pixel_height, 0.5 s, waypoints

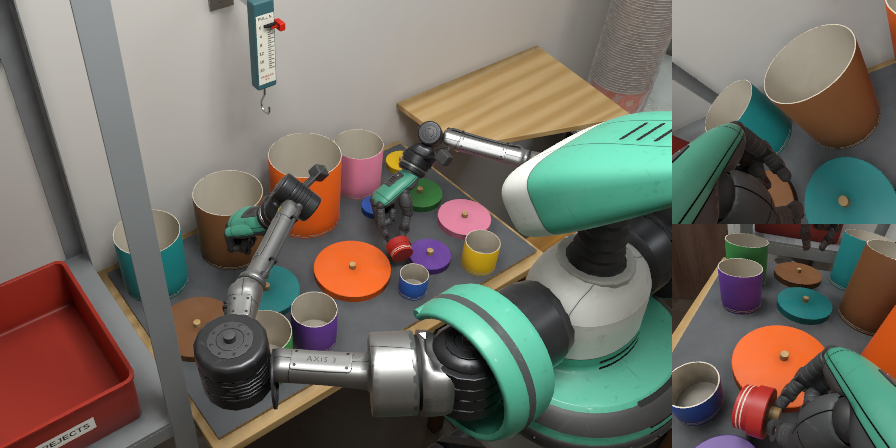R 149 1049 1085, 14 89 -43, -95 0 -31, 2, tips 15 34 124, 16 59 125, 7 44 66, -9 41 59, -21 40 54. L -125 968 953, 1 100 0, 86 0 -51, 11, tips 15 -28 124, 15 -65 126, 6 -43 74, -10 -40 66, -22 -39 59. Base. Camera 1111, 2 68 73, 100 -3 0

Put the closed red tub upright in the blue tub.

R396233078512500504498t500506499i501494498m500500500r500500500l500500500 L254251144500500500501t500500500i500500500m500500499r500500500l500500500 B500500500
